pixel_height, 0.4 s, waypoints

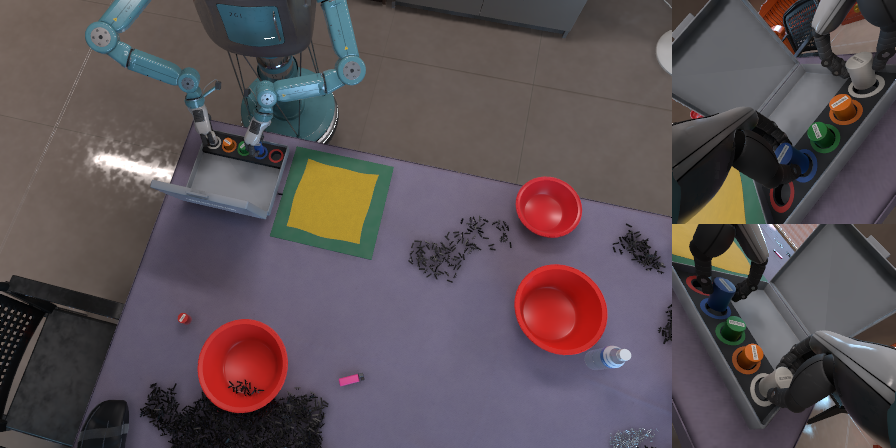R -528 1724 896, 0 100 0, 11 0 -99, 25, tips 15 27 124, 21 68 125, 4 67 125. L -359 1724 852, 0 100 0, 46 0 89, 25, tips 15 -26 124, 21 -67 126, 4 -66 125. Base. Camera 1800, -5 95 31, 100 5 0

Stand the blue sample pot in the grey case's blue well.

R210135076500500500485t503526491i499482494m501492497 L257145071500500500485t502476492i499519494m500507497 B500500500
